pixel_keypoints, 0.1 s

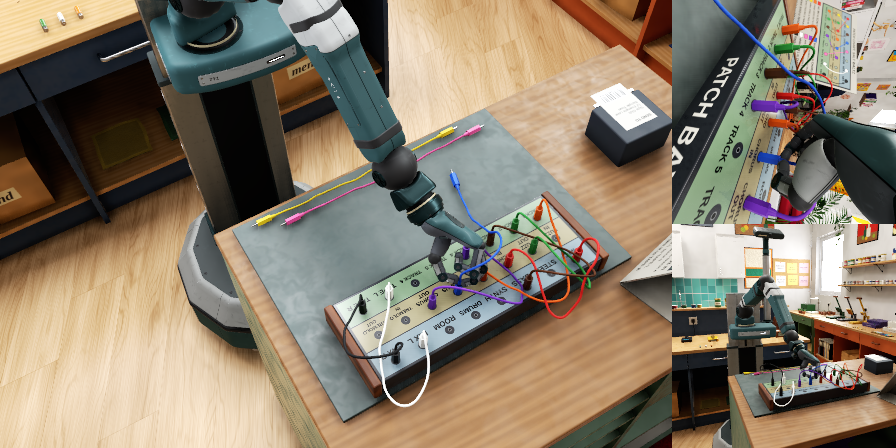R 212 109 1205, 0 98 18, 99 2 -12, 0, tips 17 39 105, 18 56 111, 7 45 62. Base. Camera 1147, -7 -58 -81

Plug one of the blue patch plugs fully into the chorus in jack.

R622489499613592500625592500t504520486i506474478m500500500 B500500500
